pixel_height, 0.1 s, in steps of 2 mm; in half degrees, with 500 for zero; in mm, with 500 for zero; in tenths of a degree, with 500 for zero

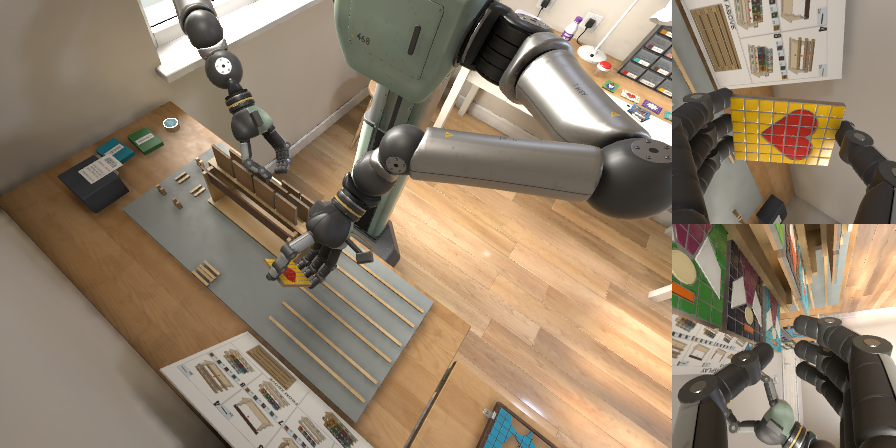R -82 622 498, 46 66 -59, 78 2 63, 17, tips 0 -18 144, 23 17 146, 0 17 146, -23 17 146. L -18 575 225, -57 61 -56, -54 -78 -31, 83, tips 0 52 145, 23 -48 147, 0 -49 147, -23 -49 146. Base. Camera 1742, 9 86 50, 99 -11 0

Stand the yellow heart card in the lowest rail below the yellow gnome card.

R269180571509497486500t500500500i500500500m500501500r500501500 L292272584500500501485t500468496i500518499m500518499r500518499 B500500500
